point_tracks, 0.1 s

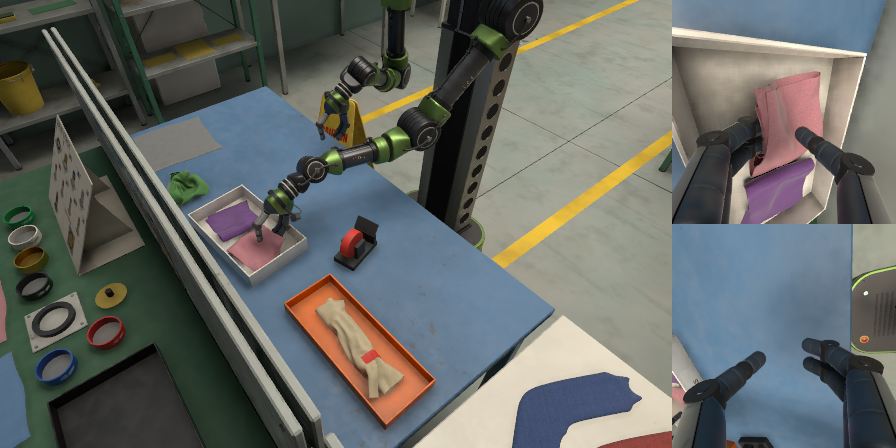R -20 -308 1465, -20 78 60, 83 -19 52, 39, tips 0 -29 145, 12 28 146, -12 28 146. L -200 36 1216, -37 83 42, -70 5 -72, 23, tips 0 21 146, 12 -19 147, -12 -19 147. Base. Camera 944, -3 -69 -72
0: (336.3, 101.5, 1.394)
1: (322.0, 134.9, 1.450)
2: (336.3, 133.6, 1.481)
3: (0.000, -0.029, 0.145)
4: (0.012, 0.028, 0.146)
5: (-0.012, 0.028, 0.146)
10: (278.9, 200.2, 1.166)
11: (259.6, 236.2, 1.200)
12: (271.7, 235.2, 1.231)
13: (0.000, 0.021, 0.146)
14: (0.012, -0.019, 0.147)
15: (-0.012, -0.019, 0.147)
base: (0.000, 0.000, 0.000)

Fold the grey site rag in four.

0: (336.3, 101.6, 1.394)
1: (322.0, 134.9, 1.450)
2: (336.3, 133.6, 1.481)
10: (280.2, 197.7, 1.164)
11: (259.4, 233.9, 1.195)
12: (274.1, 232.7, 1.232)
13: (0.000, 0.027, 0.146)
14: (0.012, -0.025, 0.147)
15: (-0.012, -0.025, 0.147)
